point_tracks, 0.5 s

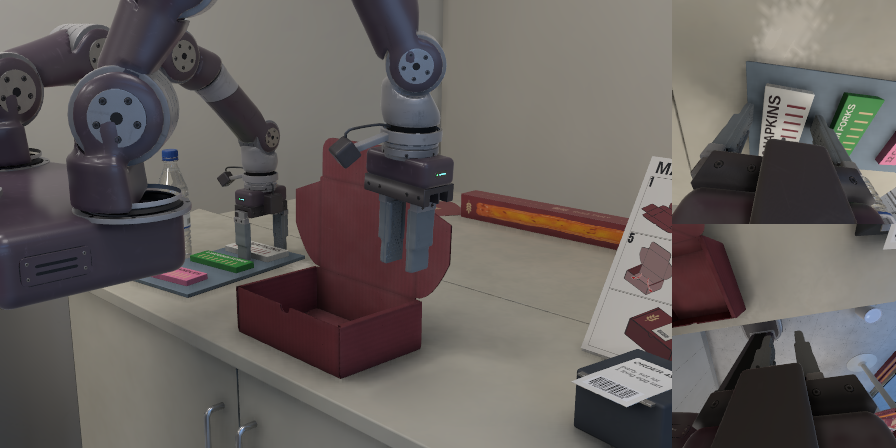R 80 37 1009, -3 95 30, 66 24 -71, 30. L -145 48 1704, 1 97 24, -69 18 -70, 84. Base. Camera 486, -1 -97 -25
0: (408.9, 153.9, 0.973)
1: (388.0, 248.7, 1.026)
2: (419.0, 260.3, 0.991)
10: (259.7, 187.9, 1.675)
11: (241.6, 253.0, 1.668)
12: (281.0, 242.3, 1.741)
base: (0.000, 0.000, 0.000)

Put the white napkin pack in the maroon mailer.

0: (409.0, 154.1, 0.972)
1: (388.2, 248.8, 1.026)
2: (419.1, 260.5, 0.991)
10: (259.3, 188.0, 1.675)
11: (247.5, 251.3, 1.679)
12: (274.7, 243.9, 1.730)
